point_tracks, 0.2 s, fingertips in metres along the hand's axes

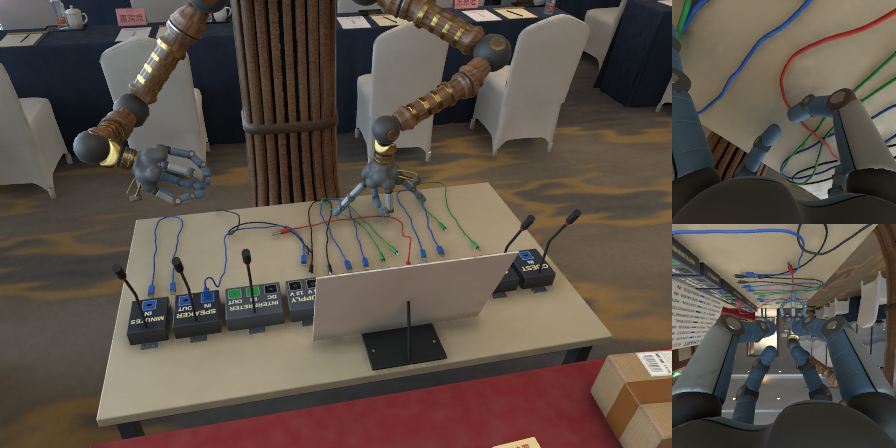R -366 -111 1395, 86 29 43, 20 -95 24, 38, tips 0 -29 179, 29 0 179, 0 29 179, -29 0 178. L 142 -44 1642, -1 80 59, 28 57 -77, 20, tips 0 20 163, 145 0 158, 0 -19 163, -147 0 157. Base. Camera 965, 0 -80 -60
0: (156.2, 167.7, 1.344)
1: (197.8, 192.4, 1.388)
2: (203.4, 172.4, 1.402)
3 thumb: (0.000, -0.029, 0.179)
4 index: (0.029, 0.000, 0.179)
5 middle: (0.000, 0.029, 0.179)
6 ring: (-0.029, 0.000, 0.178)
10: (381.7, 177.0, 1.571)
11: (381.5, 212.6, 1.627)
12: (377.3, 205.7, 1.657)
13 thumb: (0.000, 0.020, 0.163)
14 index: (0.145, 0.000, 0.158)
15 middle: (0.000, -0.019, 0.163)
16 ring: (-0.147, 0.000, 0.157)
base: (0.000, 0.000, 0.000)

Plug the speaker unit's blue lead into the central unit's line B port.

0: (156.1, 167.9, 1.344)
1: (197.7, 192.4, 1.388)
2: (203.3, 172.5, 1.402)
10: (370.2, 174.7, 1.546)
11: (370.8, 211.3, 1.601)
12: (366.0, 203.7, 1.634)
13 thumb: (0.000, 0.022, 0.163)
14 index: (0.146, 0.000, 0.157)
15 middle: (0.000, -0.021, 0.163)
